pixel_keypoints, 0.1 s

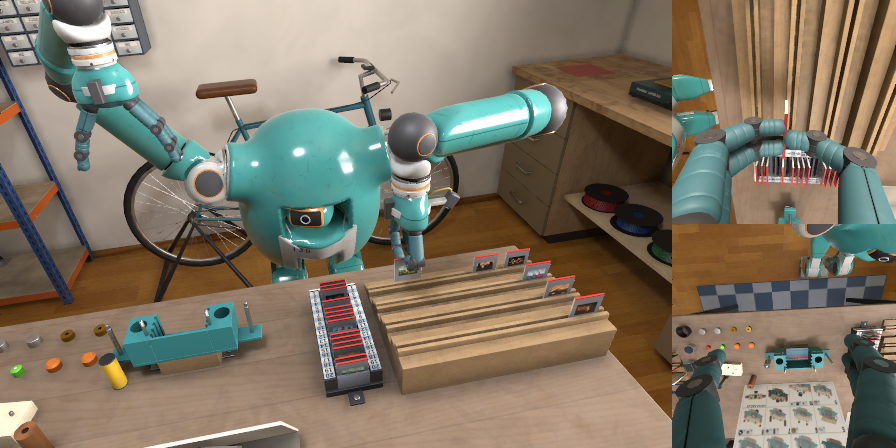R -341 -112 703, 6 83 55, 98 -14 11, 126, tips 0 -75 146, 12 74 147, -12 74 147. L 126 68 752, 6 83 55, 16 54 -83, 0, tips 0 9 129, 12 -6 130, -12 -6 130. Base. Camera 598, -6 -83 -55

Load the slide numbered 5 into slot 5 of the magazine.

R268289500249406500339390500 L540474496543566496539555496t500490494i500509495m500507496 B500500500
